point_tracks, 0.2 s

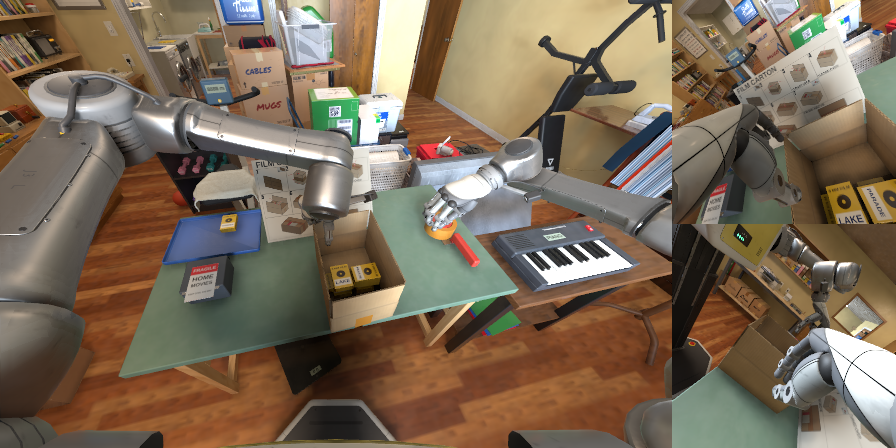R 272 1 602, -30 68 66, -91 1 -42, 10, tips 16 37 134, 25 63 135, 6 64 135, -11 64 131. L -35 10 589, 5 67 74, 42 67 -62, 49, tips 11 -5 134, 16 -95 135, 7 -47 80, -11 -44 71. Base. Head 0 46. Camera 1466, 0 -70 -72
0: (467.6, 188.0, 0.523)
1: (440.5, 223.2, 0.609)
2: (432.5, 223.4, 0.596)
3: (0.016, 0.037, 0.134)
4: (0.025, 0.063, 0.135)
5: (0.006, 0.064, 0.135)
6: (-0.011, 0.064, 0.131)
10: (316.9, 191.4, 0.500)
11: (327.0, 236.0, 0.568)
12: (316.9, 218.0, 0.611)
13: (0.011, -0.005, 0.134)
14: (0.016, -0.095, 0.135)
15: (0.007, -0.047, 0.080)
16: (-0.011, -0.044, 0.071)
base: (0.000, 0.000, 0.000)
head: (-0.001, 0.798)

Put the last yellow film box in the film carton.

0: (467.3, 187.9, 0.523)
1: (440.4, 223.1, 0.609)
2: (432.3, 223.3, 0.596)
5: (0.006, 0.064, 0.136)
6: (-0.011, 0.065, 0.132)
10: (294.6, 184.2, 0.523)
11: (311.4, 224.0, 0.600)
12: (299.1, 210.2, 0.635)
13: (0.012, -0.009, 0.134)
14: (0.016, -0.091, 0.135)
